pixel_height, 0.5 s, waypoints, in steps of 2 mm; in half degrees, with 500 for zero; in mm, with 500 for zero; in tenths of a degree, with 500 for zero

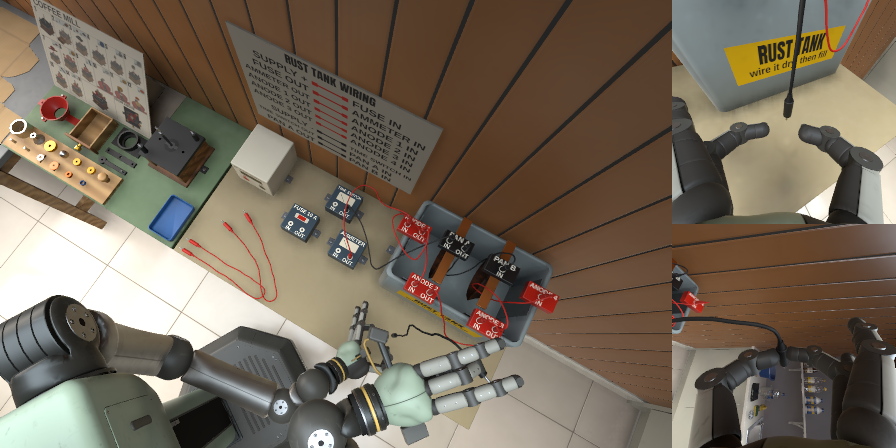R 190 591 -37, 93 9 35, 8 -100 3, 6, tips 0 -14 128, 23 78 145, 0 9 132, -23 77 146. L 118 1104 -12, 77 47 44, 49 2 -87, 30, tips 0 25 129, 23 -102 129, 0 -23 131, -23 -102 130. Base. Camera 1969, -1 96 27, 100 1 0

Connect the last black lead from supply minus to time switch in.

R474362689500501501494t500507495i500500500m500490495r500499500 L385337431500500500501t500500500i500499500m500500500r500500500 B500500500
